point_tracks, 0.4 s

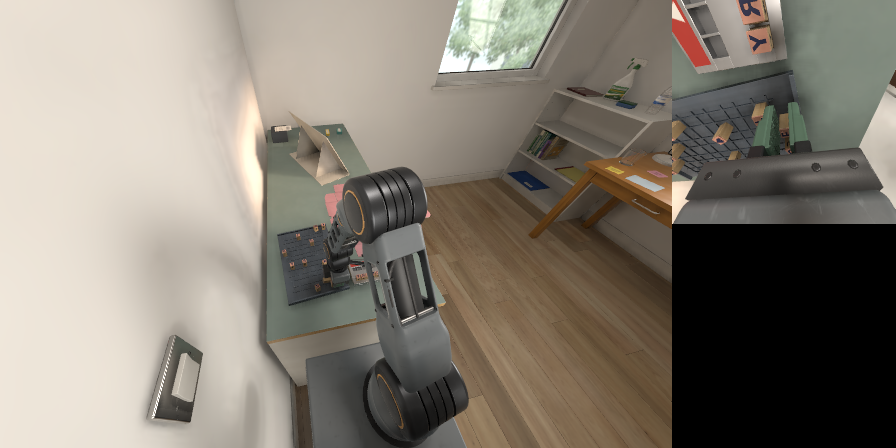R 6 198 784, 0 69 72, 24 70 -68, 14. Base. Head -11 46. Camera 746, 0 -70 -72
0: (336.8, 259.8, 0.698)
1: (335.5, 275.4, 0.795)
2: (337.8, 283.9, 0.772)
base: (0.000, 0.000, 0.000)
head: (-0.201, 0.800)

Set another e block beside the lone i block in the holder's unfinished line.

0: (338.5, 253.0, 0.677)
1: (336.7, 270.6, 0.773)
2: (339.6, 277.6, 0.754)
head: (-0.202, 0.798)
